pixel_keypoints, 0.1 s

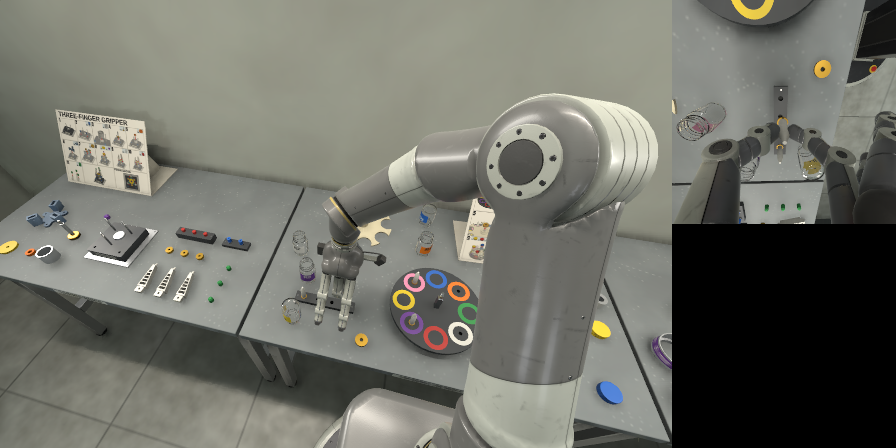R 15 167 810, -2 69 72, -25 69 -68, 7, tips 0 -17 175, 30 118 162, 0 14 177, -30 118 162. Base. Camera 854, 0 -67 -75

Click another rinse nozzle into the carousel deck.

R530550466527586465524595473t500516493i500492506m500474488r500492506 B500500500
